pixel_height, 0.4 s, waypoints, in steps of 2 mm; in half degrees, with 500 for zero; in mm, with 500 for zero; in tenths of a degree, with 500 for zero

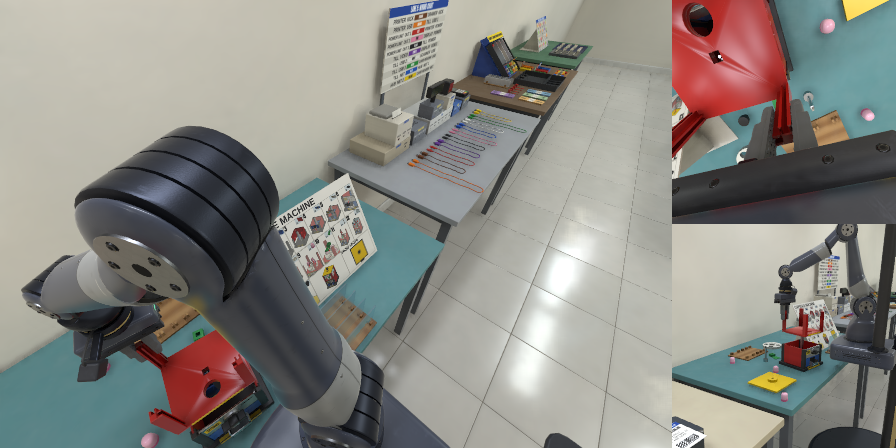R -365 546 208, 1 100 0, -81 0 -59, 17. Base. Camera 1560, 0 70 72, 100 0 0

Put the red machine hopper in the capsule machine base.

R149352503500500499488 B500500500
